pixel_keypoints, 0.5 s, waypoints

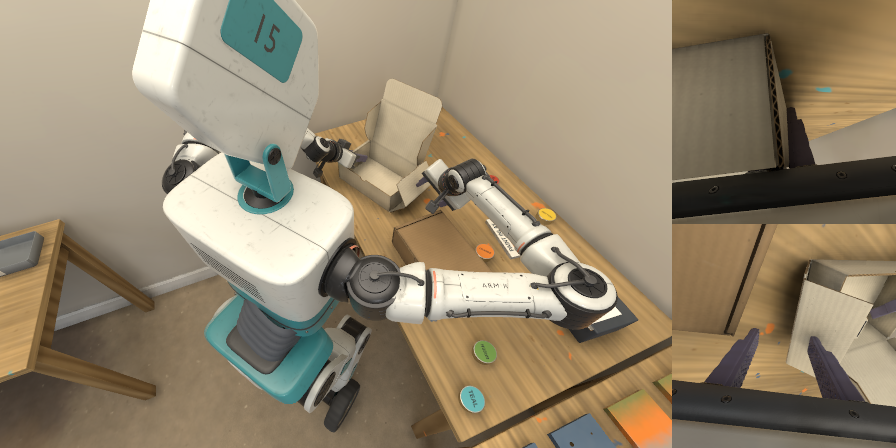R 281 -93 932, -2 5 100, -63 -78 2, 67. L 97 -248 1144, 60 -8 80, -69 -55 46, 9. Base. Camera 794, -6 -60 -80

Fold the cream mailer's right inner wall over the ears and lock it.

R584433542582452538567425536 L506397505523400502527403506
